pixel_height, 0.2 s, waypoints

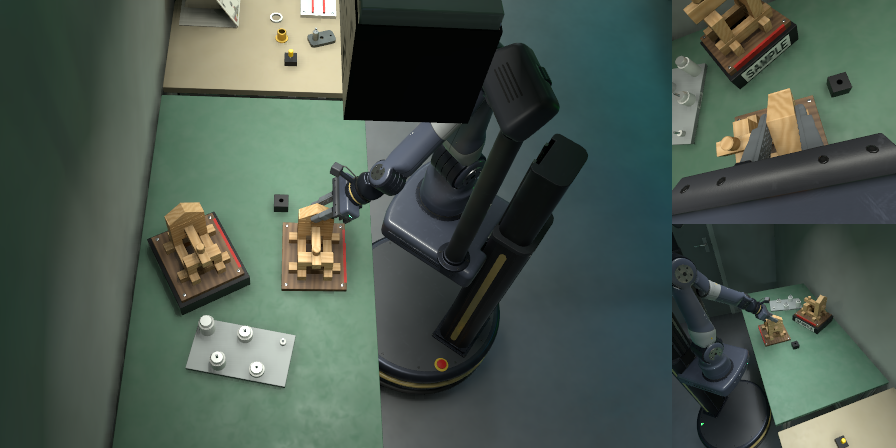R 61 1458 896, -70 71 -2, -2 0 100, 30. Base. Camera 1620, 7 86 51, 100 -8 0

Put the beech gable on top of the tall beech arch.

R315211161500500500516 B500500500
